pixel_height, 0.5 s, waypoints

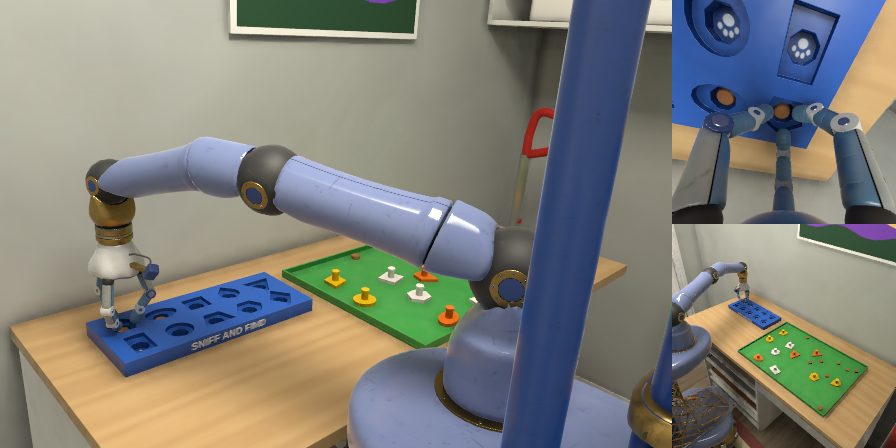R -358 512 931, 0 100 1, -89 0 -45, 26, tips 0 -22 147, 17 9 145, -18 10 146. Base. Camera 553, 2 32 95, 100 -5 0

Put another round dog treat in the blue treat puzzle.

R121315046496500495522t500489500i512508501m490508500 B500500500
